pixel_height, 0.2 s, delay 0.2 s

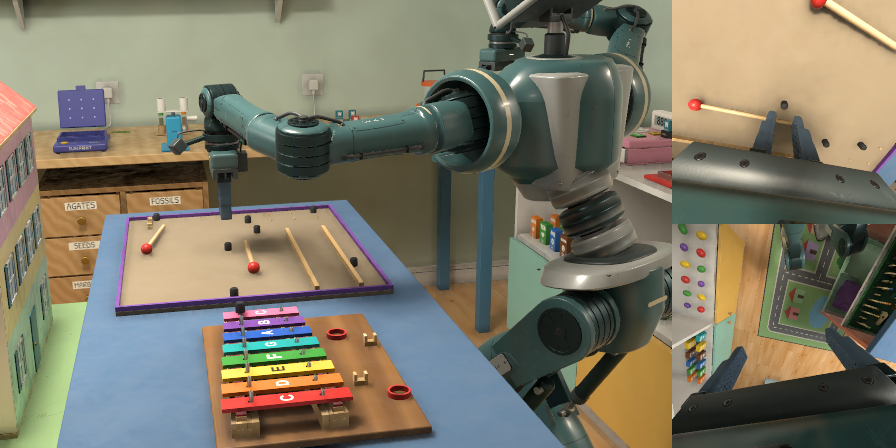R 376 277 2067, 0 100 0, -75 0 -66, 110. L -217 419 1640, 0 100 1, -19 -1 98, 23. Base. Camera 505, 0 26 96, 100 2 0

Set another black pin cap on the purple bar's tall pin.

L226225056499500499503 B500500500
